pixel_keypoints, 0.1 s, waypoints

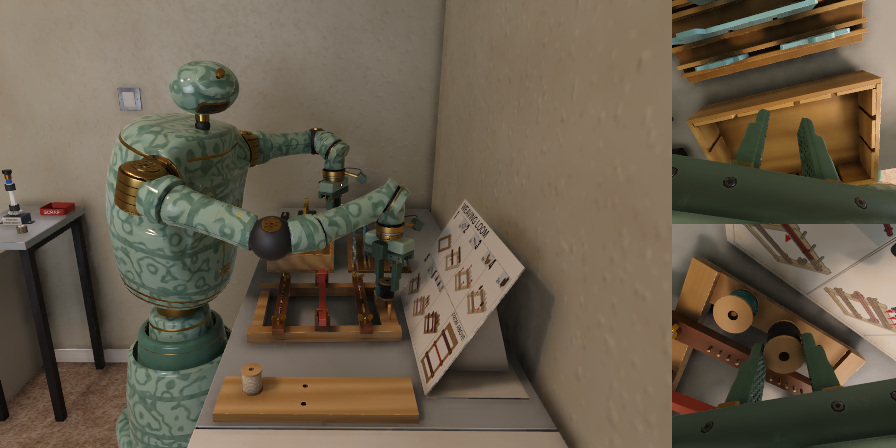R 123 141 1190, -1 95 32, 73 23 -65, 36. L -7 -19 1527, -1 95 32, -45 29 -85, 30. Base. Camera 602, 1 -95 -32

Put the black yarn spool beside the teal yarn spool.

R552521502547589493553592512 L497433500493493499500486499 B500500500
